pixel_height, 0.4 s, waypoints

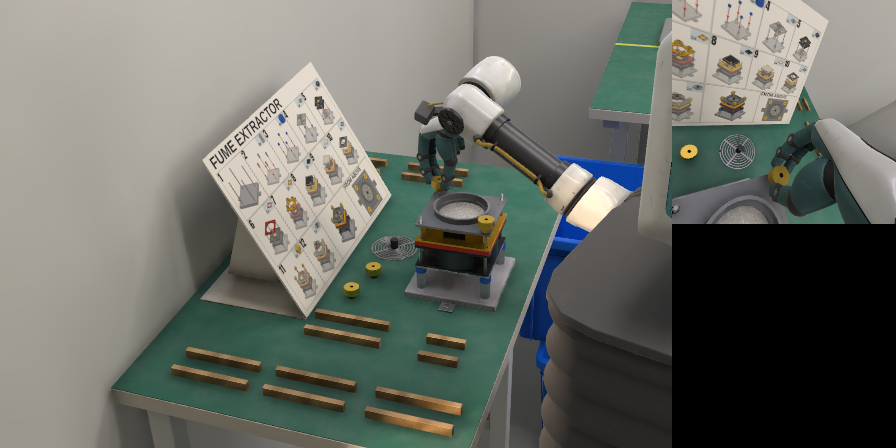R 126 736 1397, -3 100 0, -46 -2 89, 15, tips 13 30 125, 25 59 125, 6 61 125, -10 43 56, -22 42 51. Base. Camera 893, -3 50 86, 100 6 0

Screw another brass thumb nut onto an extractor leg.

R437178155500598500485t506518495i497488496m500494498r500500500l501499501 B500500500
